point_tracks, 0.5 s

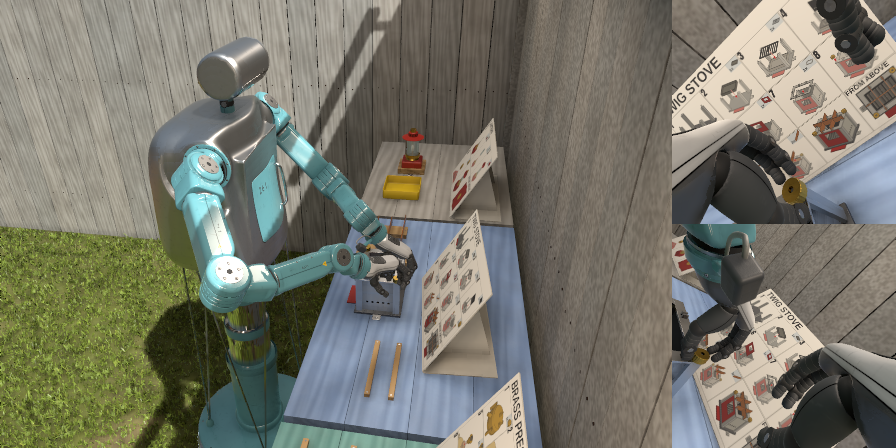R 148 165 1455, 35 74 58, 85 -51 14, 32, tips 16 23 124, 24 71 125, 6 70 125. L 176 151 1610, 3 87 50, -100 3 1, 32, tips 15 -23 124, 24 -70 125, 6 -70 125. Base. Camera 1073, -3 -87 -50
0: (378.2, 254.1, 1.386)
1: (383.7, 292.2, 1.452)
2: (400.6, 281.7, 1.459)
3: (0.016, 0.023, 0.124)
4: (0.024, 0.071, 0.125)
5: (0.006, 0.070, 0.125)
10: (397.4, 240.1, 1.550)
11: (387.4, 276.1, 1.610)
12: (405.5, 275.6, 1.609)
13: (0.015, -0.023, 0.124)
14: (0.024, -0.070, 0.125)
15: (0.006, -0.070, 0.125)
base: (0.000, 0.000, 0.000)

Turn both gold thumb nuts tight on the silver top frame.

0: (378.2, 254.1, 1.386)
1: (383.7, 292.3, 1.452)
2: (400.6, 281.7, 1.459)
10: (397.5, 240.0, 1.550)
11: (388.7, 276.0, 1.610)
12: (404.4, 275.6, 1.609)
13: (0.015, -0.024, 0.124)
14: (0.024, -0.063, 0.125)
15: (0.006, -0.064, 0.125)
